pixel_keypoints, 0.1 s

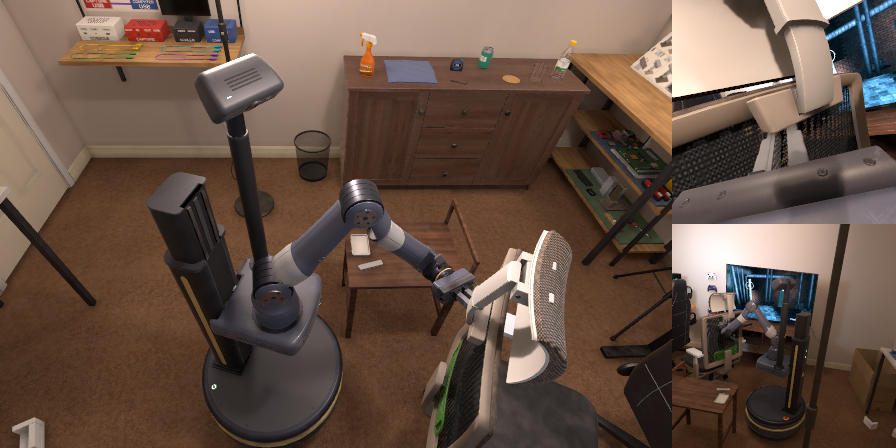R 368 218 936, 46 50 -73, -88 33 -33, 11. Base. Camera 1783, 4 -67 -74

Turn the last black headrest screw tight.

R602590485644623496640629497 B500500500
